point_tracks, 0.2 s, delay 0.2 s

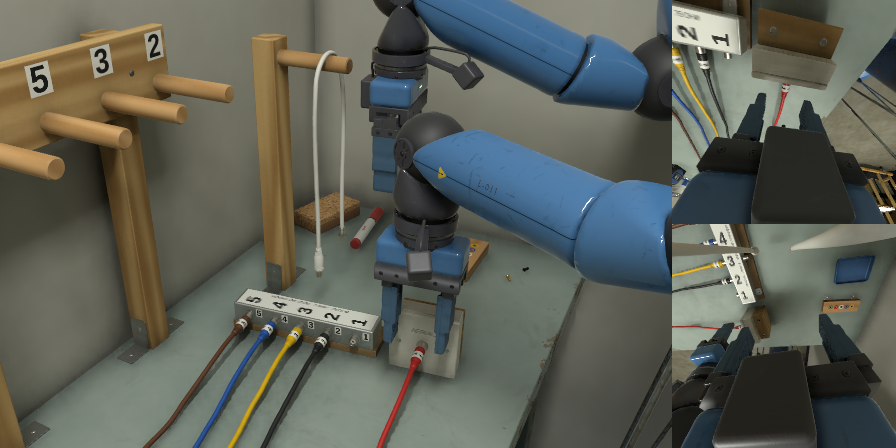R 79 -74 882, 1 89 46, 35 -43 83, 94. L 93 127 789, -2 92 40, 93 16 -32, 50. Camera 1364, -1 -89 -46
0: (399.3, 74.1, 0.827)
1: (383.0, 182.6, 0.835)
2: (407.6, 150.5, 0.929)
10: (422.8, 238.7, 0.741)
11: (444.8, 339.2, 0.778)
12: (386.4, 326.5, 0.800)

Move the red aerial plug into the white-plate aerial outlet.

0: (399.5, 74.0, 0.826)
1: (383.1, 182.6, 0.834)
2: (407.7, 150.4, 0.929)
10: (420.1, 204.3, 0.697)
11: (443.7, 312.7, 0.733)
12: (382.0, 300.1, 0.756)
